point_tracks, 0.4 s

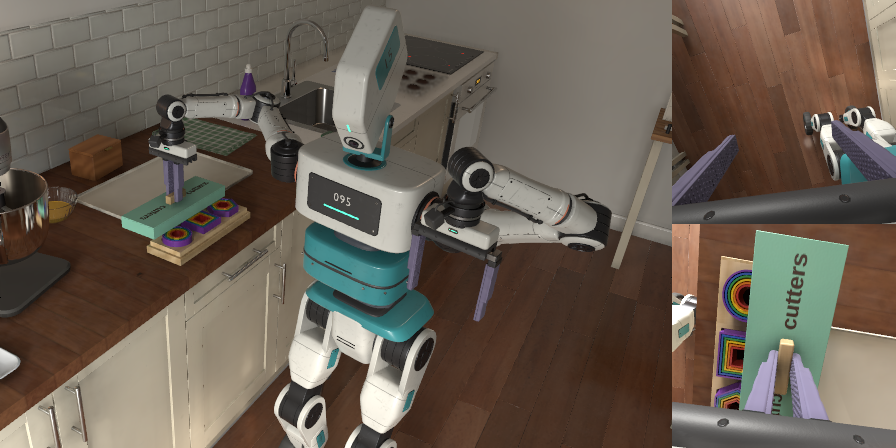R -456 -80 1881, -8 87 49, -88 -29 37, 17. L 201 134 1223, -8 86 50, -80 -35 48, 128. Base. Camera 1017, 8 -86 -50
0: (172.0, 155.5, 1.822)
1: (178.8, 196.3, 1.874)
2: (168.2, 192.7, 1.888)
10: (455.5, 240.3, 1.164)
11: (410.0, 280.0, 1.259)
12: (481.0, 312.7, 1.187)
base: (0.000, 0.000, 0.000)

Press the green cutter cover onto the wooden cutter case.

0: (176.1, 152.2, 1.842)
1: (181.8, 192.2, 1.895)
2: (173.9, 189.5, 1.906)
10: (455.5, 240.3, 1.163)
11: (409.9, 280.1, 1.259)
12: (480.9, 312.8, 1.187)
